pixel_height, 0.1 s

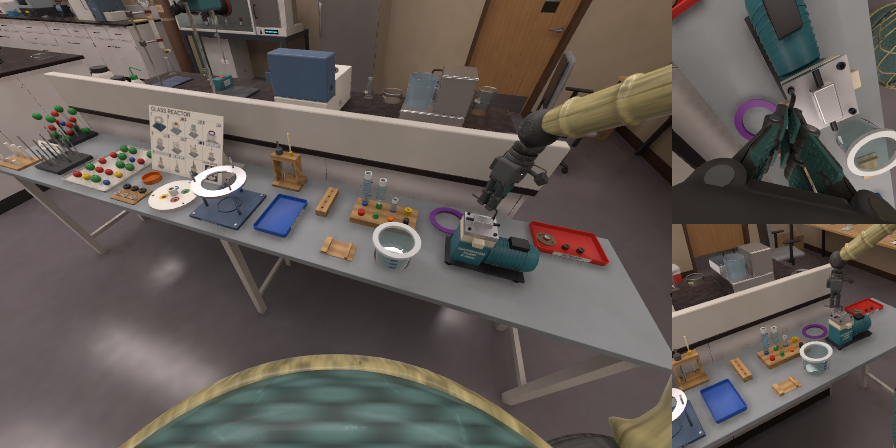R 469 487 569, -8 100 2, -88 -7 -47, 4. Base. Head 0 46. Camera 691, 0 72 70, 100 0 0

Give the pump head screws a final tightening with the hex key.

R492200203500549499496 B500500500
